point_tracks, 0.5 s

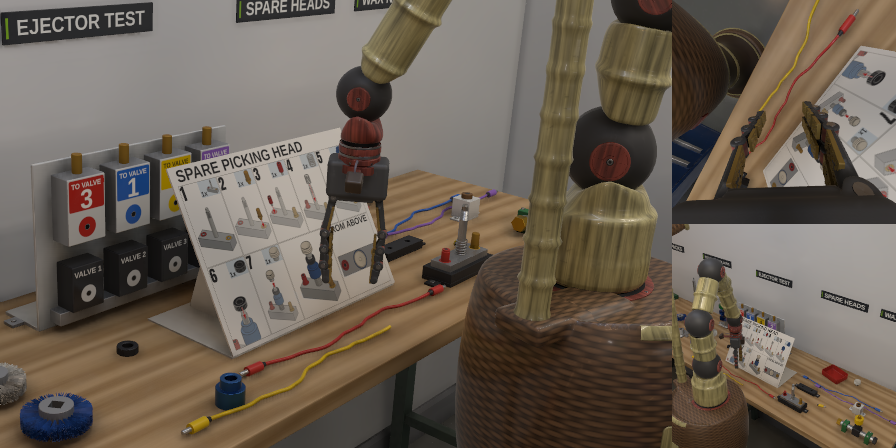R 23 69 1537, -7 94 34, -100 -8 3, 60. Base. Camera 692, 6 -94 -33
0: (355.4, 194.5, 1.497)
1: (375.3, 269.4, 1.536)
2: (324.5, 265.1, 1.539)
base: (0.000, 0.000, 0.000)

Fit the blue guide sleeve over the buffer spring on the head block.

0: (307.0, 224.1, 1.408)
1: (328.2, 299.4, 1.458)
2: (276.0, 302.5, 1.435)
